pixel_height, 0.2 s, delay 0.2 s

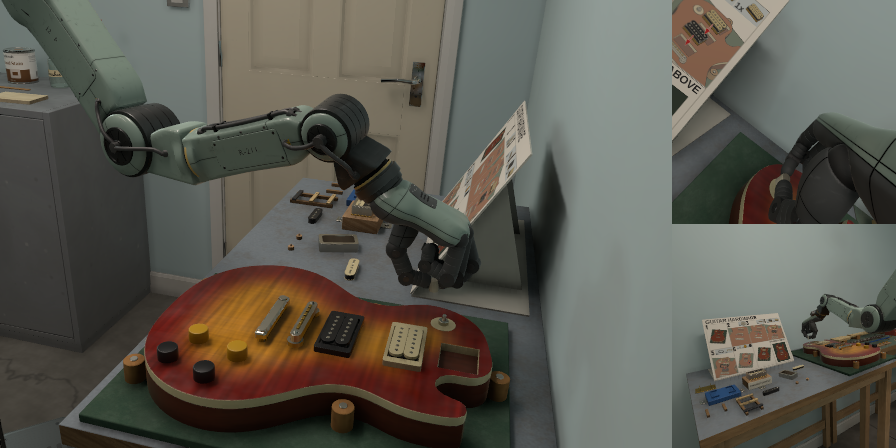R 156 399 723, 11 99 -4, 97 -11 -23, 0, tips 22 42 128, 25 68 130, 8 53 76, -14 51 67. Base. Camera 498, 2 39 92, 100 -5 0

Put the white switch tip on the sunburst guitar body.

R446308084503502507501t501506497i501493497m500500500r500500500 B500500500
